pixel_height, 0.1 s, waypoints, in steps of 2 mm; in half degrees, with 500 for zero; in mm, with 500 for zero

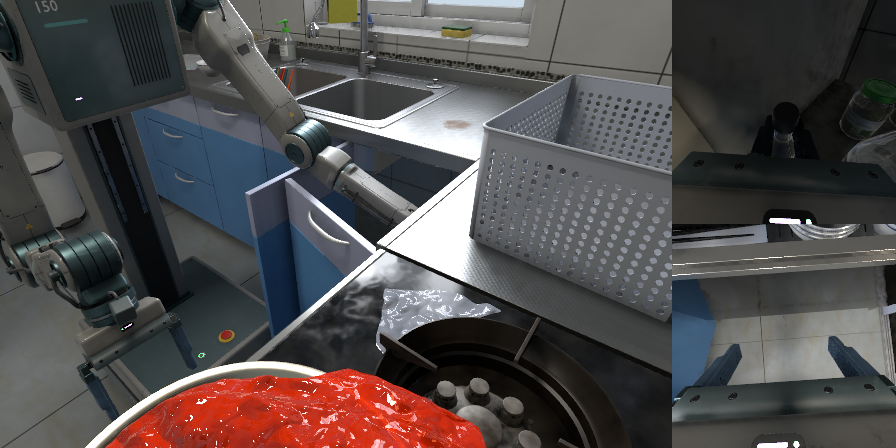R -291 530 372, 30 90 -32, -64 -5 -76, 110. L 383 634 776, 93 38 -3, -5 5 -100, 22. Camera 1222, -2 56 83, 100 4 0

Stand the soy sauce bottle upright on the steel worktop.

R153385347501500501500 L491256294501480483478
